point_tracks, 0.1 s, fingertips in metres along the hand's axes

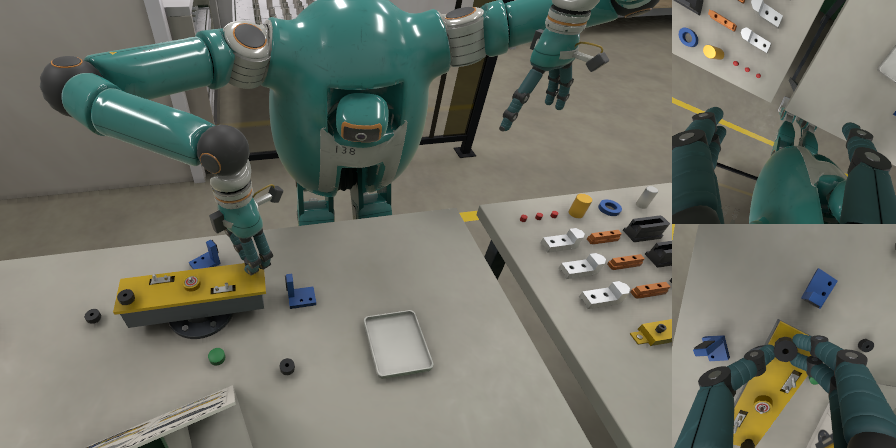R -157 64 768, 2 72 70, 66 51 -55, 15, tips 0 -17 144, 12 17 146, -12 14 146. L 362 -208 782, -2 72 70, -81 40 -43, 126, tips 0 75 145, 12 -74 147, -12 -74 147. Base. Camera 1548, 2 -71 -70
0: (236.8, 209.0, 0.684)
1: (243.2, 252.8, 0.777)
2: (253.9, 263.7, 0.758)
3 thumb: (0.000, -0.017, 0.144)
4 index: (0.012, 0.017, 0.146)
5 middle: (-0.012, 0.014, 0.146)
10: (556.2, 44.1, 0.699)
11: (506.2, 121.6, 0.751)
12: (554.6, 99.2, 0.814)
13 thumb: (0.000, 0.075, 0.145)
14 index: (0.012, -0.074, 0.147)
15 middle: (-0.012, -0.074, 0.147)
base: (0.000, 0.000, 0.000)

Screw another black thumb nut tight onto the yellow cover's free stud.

0: (237.6, 210.0, 0.685)
1: (245.7, 255.5, 0.774)
2: (251.9, 261.8, 0.763)
3 thumb: (0.000, 0.000, 0.137)
4 index: (0.012, 0.001, 0.141)
5 middle: (-0.012, 0.003, 0.141)
10: (556.3, 44.2, 0.699)
11: (506.3, 121.7, 0.751)
12: (554.7, 99.2, 0.814)
